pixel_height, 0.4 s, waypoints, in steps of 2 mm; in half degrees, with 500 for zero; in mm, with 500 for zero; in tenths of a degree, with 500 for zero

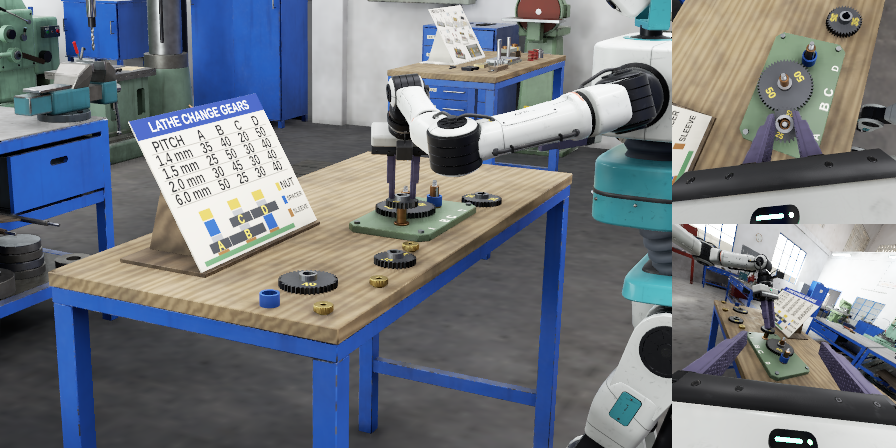R 422 405 2276, -90 7 -44, -44 -22 87, 128. L 139 495 2091, 2 87 50, 100 0 -4, 31. Base. Camera 1441, 0 26 97, 100 0 0

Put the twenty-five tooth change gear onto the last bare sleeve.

R525132518 L401196466500498500469 B500500500
